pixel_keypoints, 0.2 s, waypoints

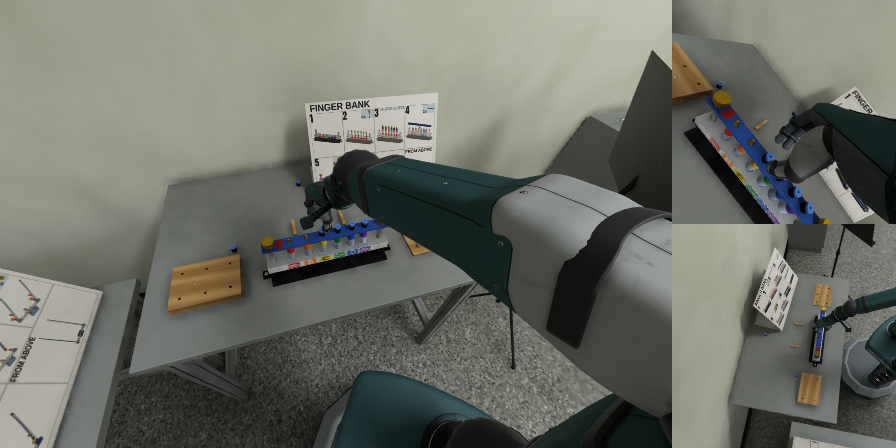R -34 -5 590, 0 65 76, -48 -67 57, 29, tips 15 25 124, 24 68 125, 6 69 125. Base. Head 22 50. Camera 1428, 0 -64 -77

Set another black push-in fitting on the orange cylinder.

R481435501488504504480486497t500500500i500501500 B515500522
